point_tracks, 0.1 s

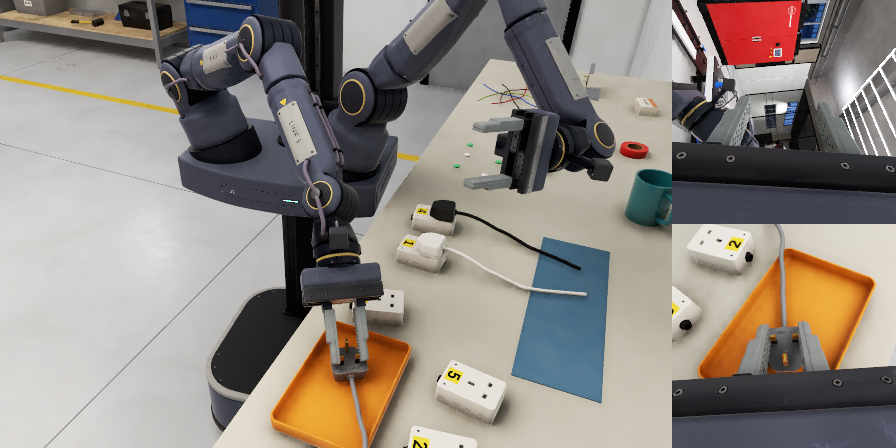R 18 179 768, 11 95 -28, -99 8 -14, 28. L 191 -91 742, -85 14 -51, 8 -92 -37, 66. Camera 613, 1 -84 -55
0: (338.1, 267.9, 0.802)
1: (365.1, 351.0, 0.771)
2: (331.1, 354.8, 0.765)
10: (538.2, 148.7, 0.803)
11: (484.1, 122.9, 0.726)
12: (473.1, 185.5, 0.758)

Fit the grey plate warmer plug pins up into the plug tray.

0: (338.1, 268.0, 0.802)
1: (372.2, 350.3, 0.773)
2: (323.9, 355.7, 0.764)
10: (538.2, 148.7, 0.803)
11: (484.1, 122.9, 0.726)
12: (473.1, 185.6, 0.758)
